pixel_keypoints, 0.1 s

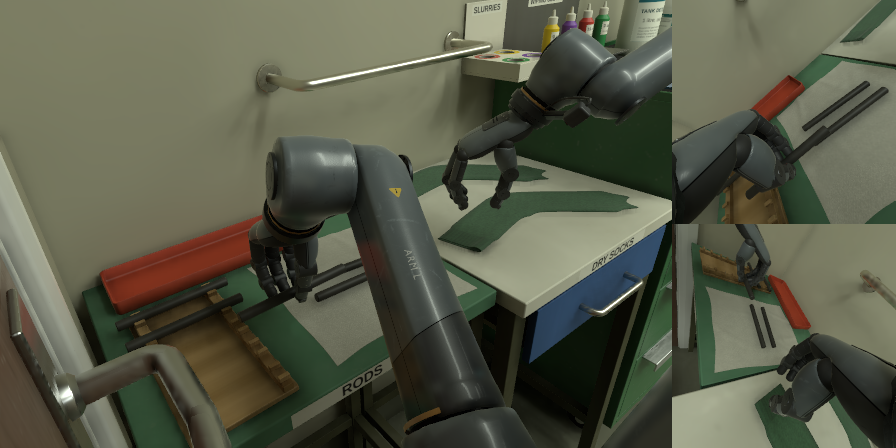R 221 -39 716, 8 87 49, -97 -5 24, 31, tips 17 23 123, 26 71 124, 6 71 125, -15 71 121. L -53 81 609, 6 88 47, 51 38 -77, 9, tips 17 -33 123, 25 -59 124, 6 -59 124, -13 -57 121. Camera 425, -7 -88 -48

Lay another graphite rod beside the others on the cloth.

R647348500661462499623460501t500500500i500499500m500500500r500500500 L484454531495580535487569522t501489497i499506498m500502499r500503499
